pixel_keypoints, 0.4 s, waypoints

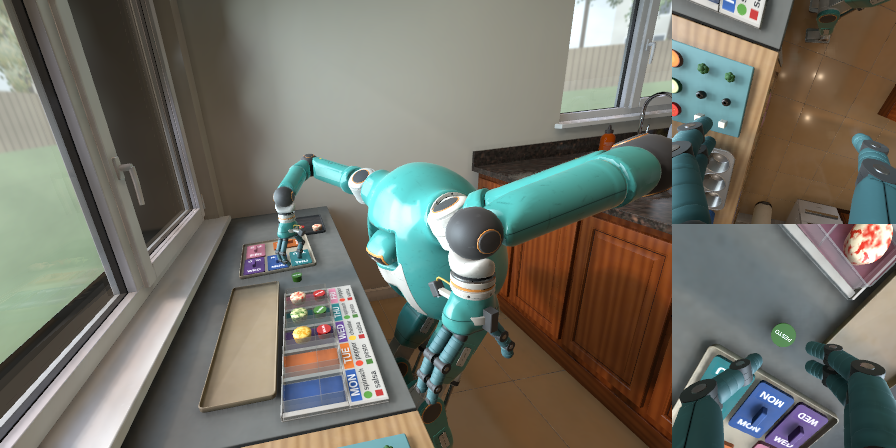R -161 126 1206, 9 94 33, -62 31 -72, 47, tips 0 -33 146, 12 32 147, -12 31 147. L 211 232 515, 11 94 33, 91 -22 34, 126, tips 0 83 141, 12 -82 142, -12 -82 142. Base. Camera 604, -9 -94 -34

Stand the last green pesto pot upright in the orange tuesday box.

R456528517465566516453577516t500500500i500500500m500500500 L633620500t500500501i500499500m500499500
